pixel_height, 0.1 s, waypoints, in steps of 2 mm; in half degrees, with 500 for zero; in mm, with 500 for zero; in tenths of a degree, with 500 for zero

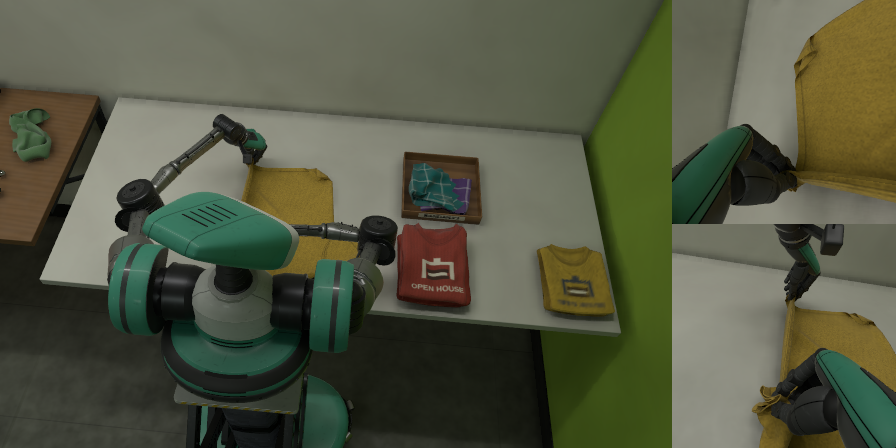R -263 1390 936, -45 89 5, 32 11 94, 0, tips 16 41 124, 22 54 126, 2 49 125, -12 47 122, -28 49 110. L -236 1405 1213, -28 96 9, -82 -19 -53, 0, tips 18 -46 124, 22 -57 127, 5 -46 125, -13 -47 121, -27 -49 109. Base. Camera 2262, 2 82 57, 100 -2 0

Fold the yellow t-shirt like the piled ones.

R243230434505494513501t505540476i497476487m503489493r500500500l500500500 L254160428501494519501t502461476i497528487m500510494r500500500l500500500 B500500500
